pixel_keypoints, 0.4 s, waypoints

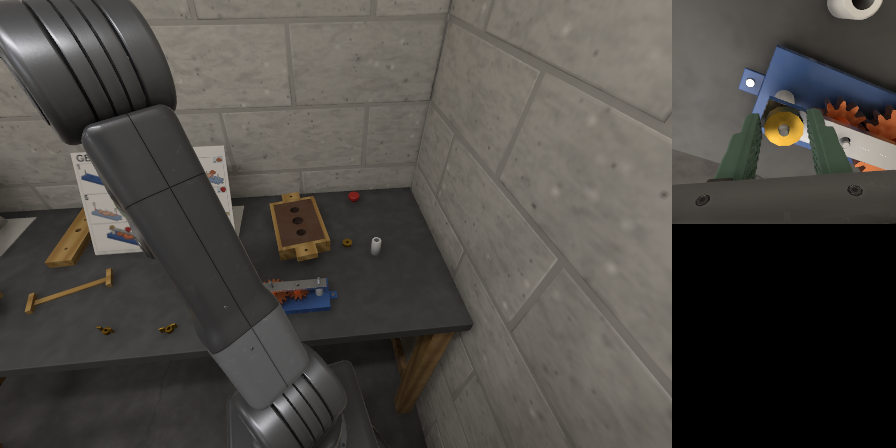R -282 155 749, 0 73 68, 84 -37 39, 35. Base. Camera 705, 0 -73 -69

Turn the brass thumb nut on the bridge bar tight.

R371545500381607487389579512 B500500500
